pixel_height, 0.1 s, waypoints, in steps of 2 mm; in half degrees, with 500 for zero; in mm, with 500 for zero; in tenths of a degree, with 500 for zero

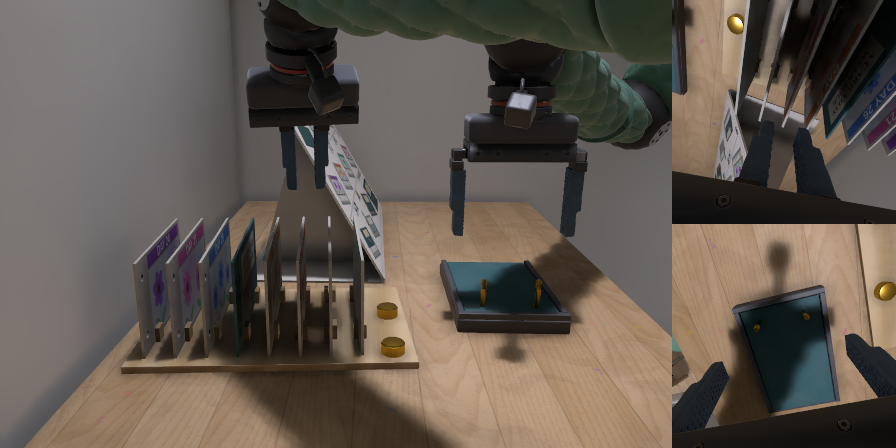R 196 179 647, 0 100 0, -100 0 6, 110. L -35 125 663, -1 93 35, -100 2 -8, 20. Base. Camera 1092, 0 26 96, 100 1 0

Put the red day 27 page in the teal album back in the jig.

R512223457500500500500 L303177482497508502500 B500500500
